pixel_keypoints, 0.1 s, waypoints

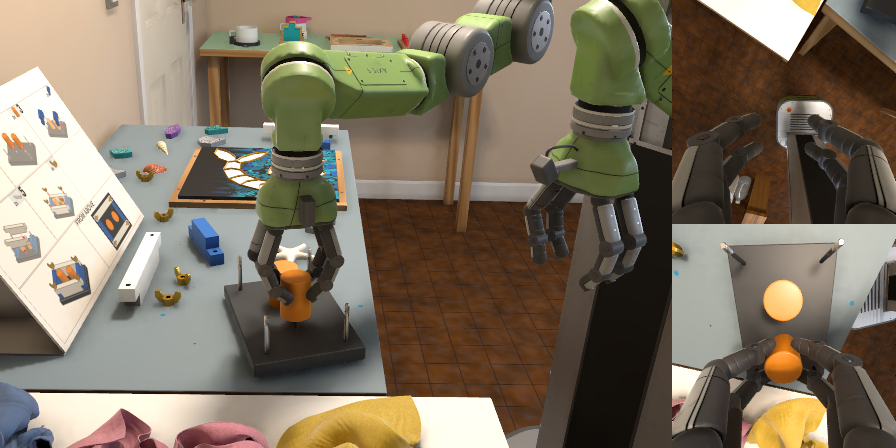R -50 77 863, -3 91 40, 95 -10 30, 15, tips 19 -16 145, 18 15 145, -18 15 146, -18 -16 146. L 268 42 777, -3 91 41, -53 -36 77, 51, tips 18 34 147, 18 -34 147, -18 -34 147, -18 34 147. Base. Camera 500, 3 -91 -40

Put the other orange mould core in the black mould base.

R460467504451601506468597501t500515494i501478490m501478490r501523490 L755405501709535503763577499t500500500i500500500m500500500r500500500 B500500500
